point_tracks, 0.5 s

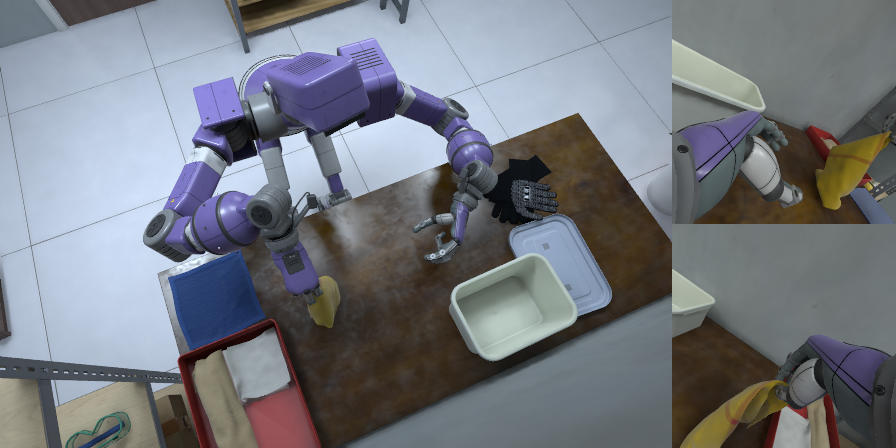R -57 136 936, 6 47 88, 40 80 -45, 0, tips 16 43 122, 24 58 125, 6 56 124, -10 43 56. L 225 48 1116, -88 41 23, -32 -89 33, 64, tips 15 -7 125, 23 -86 125, 6 -87 125, -10 -40 66. Base. Camera 1200, 0 -35 -94
0: (301.3, 264.8, 0.830)
1: (306.7, 282.3, 0.941)
2: (310.2, 290.4, 0.932)
3: (0.016, 0.043, 0.122)
4: (0.024, 0.058, 0.125)
5: (0.006, 0.056, 0.124)
6: (-0.010, 0.043, 0.056)
10: (467.5, 222.8, 1.088)
11: (416.5, 227.3, 1.130)
12: (429.3, 256.9, 1.101)
13: (0.015, -0.007, 0.125)
14: (0.023, -0.086, 0.125)
15: (0.006, -0.087, 0.125)
16: (-0.010, -0.040, 0.066)
base: (0.000, 0.000, 0.000)

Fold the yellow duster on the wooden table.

0: (305.2, 256.3, 0.779)
1: (311.3, 278.5, 0.887)
2: (315.1, 286.9, 0.877)
3: (0.017, 0.051, 0.119)
4: (0.023, 0.053, 0.123)
5: (0.006, 0.053, 0.123)
6: (-0.011, 0.043, 0.056)
10: (457.8, 231.7, 1.099)
11: (407.1, 235.5, 1.131)
12: (419.7, 264.9, 1.103)
13: (0.015, -0.008, 0.125)
15: (0.006, -0.085, 0.125)
16: (-0.010, -0.041, 0.065)
